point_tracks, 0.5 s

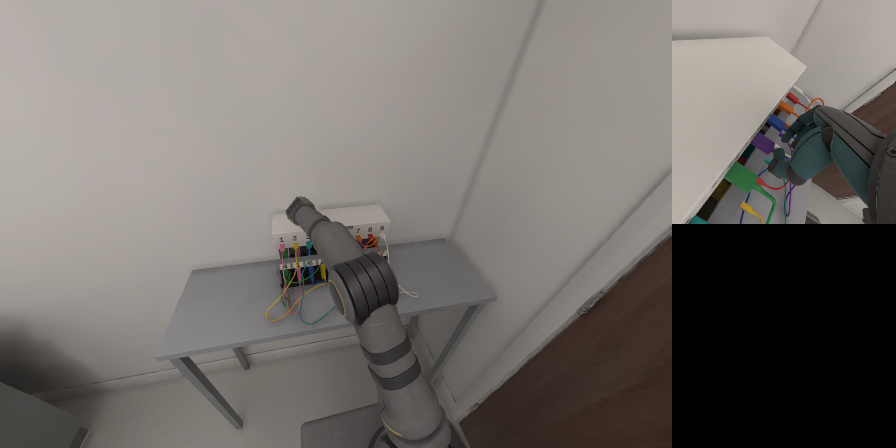R 2 68 757, -4 65 76, 99 -10 14, 4, tips 15 27 90, 15 52 92, 5 36 62. Base. Camera 1543, 0 -81 -59
0: (337.2, 219.7, 0.666)
1: (331.9, 243.5, 0.755)
2: (339.1, 242.7, 0.759)
3: (0.015, 0.027, 0.090)
4: (0.015, 0.052, 0.092)
5: (0.005, 0.036, 0.062)
base: (0.000, 0.000, 0.000)

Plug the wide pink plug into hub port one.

0: (360.8, 205.9, 0.694)
1: (355.0, 236.2, 0.764)
2: (361.8, 235.6, 0.766)
4: (0.015, 0.051, 0.091)
